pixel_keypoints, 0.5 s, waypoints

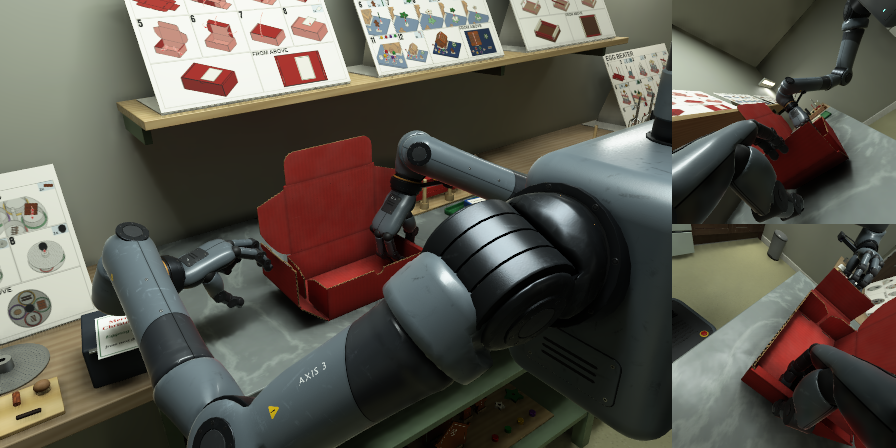R 139 66 1073, 28 79 55, -79 51 -33, 4, tips 16 34 123, 24 54 122, 6 55 121, -14 43 56. L -151 103 896, 48 49 73, -53 82 -21, 60, tips 17 -11 124, 27 -88 125, 6 -89 125, -13 -40 66. Base. Camera 555, -5 -90 -42

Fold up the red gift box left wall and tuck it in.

R553486509571550507564557509t505534483i499487495m500489495r500500501 L397539543433604540450563529t500492500i499515500m500515500r500500500 B500500500
